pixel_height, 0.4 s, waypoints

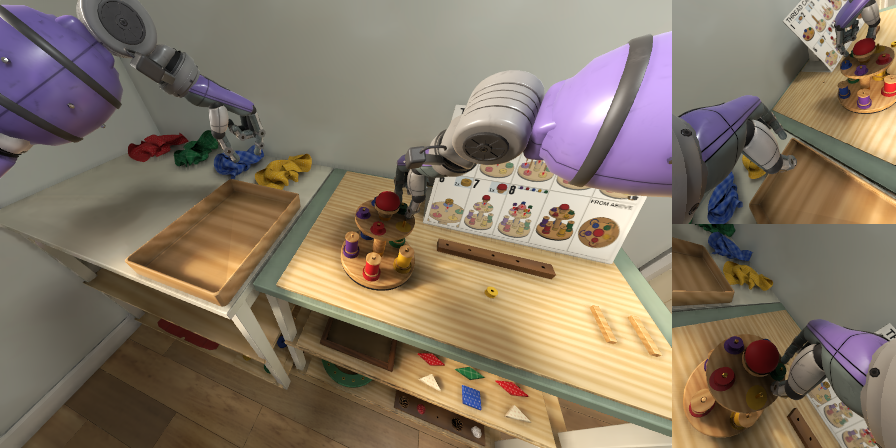R 136 276 351, 0 100 2, -18 -2 98, 20, tips 15 21 124, 15 70 125, 7 43 72, -10 40 65. L -183 205 431, 1 100 0, -77 0 -64, 18, tips 15 -24 124, 15 -70 125, 6 -43 74, -10 -40 66. Base. Head 20 43. Camera 436, 0 68 73, 100 0 0

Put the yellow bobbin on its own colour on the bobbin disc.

R414190196499509500498t500502500i500500500m500500501r500500501 L245151231500500500499t500500500i500500500m500501499r500500500 B500500500
